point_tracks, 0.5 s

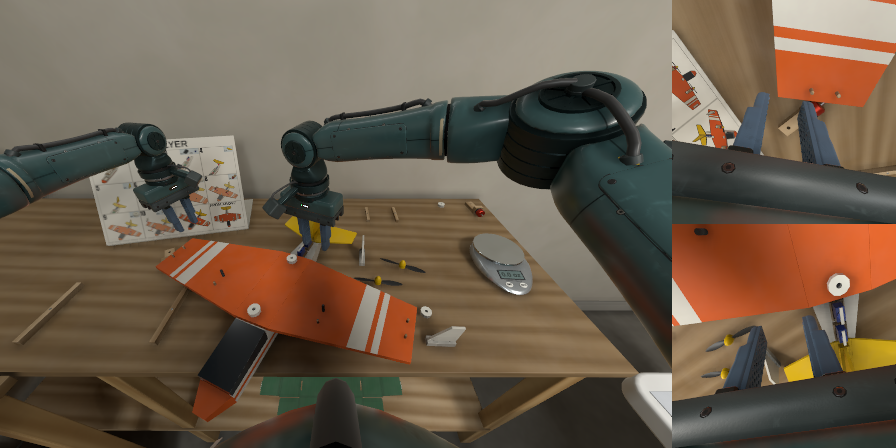R -43 37 497, 2 78 63, -90 -25 35, 36. L -383 -4 587, 1 78 62, -45 56 -70, 29. Base. Head 0 38. Camera 493, 0 -79 -62
0: (310.0, 191.9, 0.422)
1: (326.5, 243.7, 0.487)
2: (304.0, 236.5, 0.506)
10: (162.6, 179.0, 0.512)
11: (175.8, 226.9, 0.570)
12: (193.2, 216.2, 0.604)
base: (0.000, 0.000, 0.000)
head: (0.000, 0.663)

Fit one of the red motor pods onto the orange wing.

0: (380.6, 193.4, 0.379)
1: (388.8, 247.3, 0.450)
2: (360.2, 244.7, 0.457)
10: (127.6, 189.7, 0.508)
11: (138.6, 235.6, 0.569)
12: (169.0, 226.8, 0.596)
